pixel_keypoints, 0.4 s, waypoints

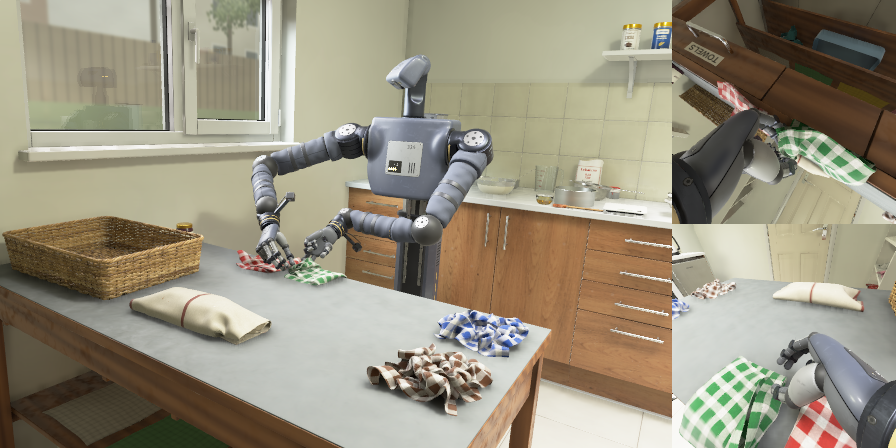R -141 114 1481, 55 82 -13, -41 13 -90, 31, tips 15 24 124, 24 70 125, 7 70 125, -10 40 66, -21 39 59. L -60 109 1588, -9 33 -94, 84 -49 -25, 33, tips 15 -24 124, 25 -74 126, 6 -70 125, -10 -41 66, -21 -39 60. Base. Camera 463, 4 -98 -21

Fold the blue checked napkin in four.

R425491499451540504440546497t500495500i500505500m500505500r500500500l500500500 L490519507495536508478548510t500505500i499499499m500495500r500500500l500500500 B500500500
